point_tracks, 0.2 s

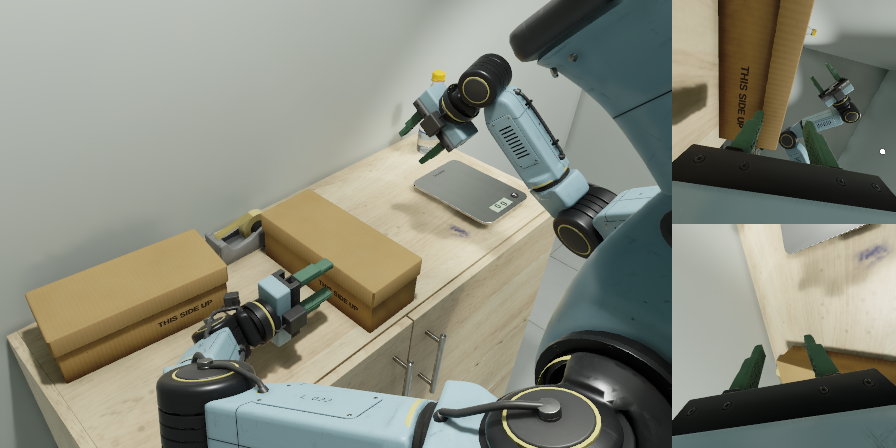R 154 -153 1128, -43 39 82, 57 82 -9, 55. L -20 95 988, 71 -40 57, 4 -80 -60, 55. Camera 782, 2 -79 -61
0: (452.0, 109.1, 1.030)
1: (403.7, 127.6, 1.131)
2: (426.5, 159.0, 1.125)
10: (267.3, 314.6, 0.919)
11: (323.4, 262.6, 0.965)
12: (322.4, 295.6, 1.011)

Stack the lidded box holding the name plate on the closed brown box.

0: (452.1, 109.2, 1.030)
1: (403.8, 127.6, 1.131)
2: (426.5, 159.1, 1.125)
10: (271.5, 321.1, 0.935)
11: (326.4, 269.8, 0.982)
12: (325.1, 302.1, 1.027)
